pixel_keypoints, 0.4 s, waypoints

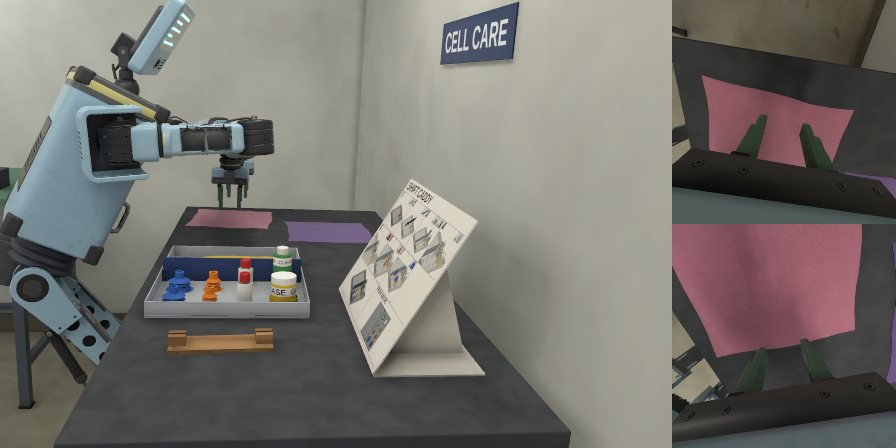R -338 -57 1935, -5 97 22, 100 4 6, 46. L -348 -105 2142, -6 97 22, 100 4 5, 46. Base. Camera 462, 5 -97 -22

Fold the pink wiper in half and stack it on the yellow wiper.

R391440510 L400425508408476508390474508 B500500500
